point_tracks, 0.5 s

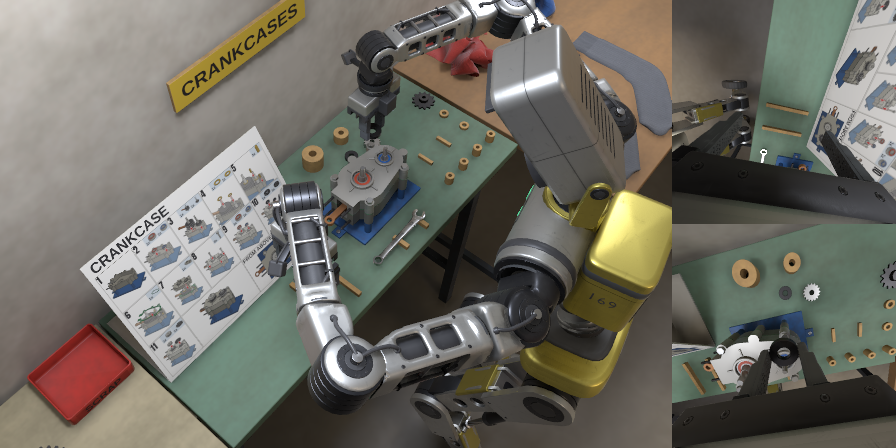R 76 -202 1469, 1 56 83, 65 -63 42, 38. L -53 83 1259, 0 56 83, -76 -54 37, 110. Base. Camera 1282, 0 -56 -83
0: (373.6, 85.2, 1.370)
1: (362.6, 134.4, 1.457)
2: (380.0, 118.6, 1.482)
10: (302.5, 232.7, 1.159)
11: (279.0, 249.1, 1.283)
12: (332.6, 290.2, 1.235)
base: (0.000, 0.000, 0.000)

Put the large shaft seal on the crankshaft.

0: (364.0, 114.3, 1.311)
1: (354.5, 162.7, 1.400)
2: (370.2, 148.1, 1.421)
10: (302.5, 232.5, 1.159)
11: (279.0, 248.9, 1.283)
12: (332.6, 290.0, 1.235)
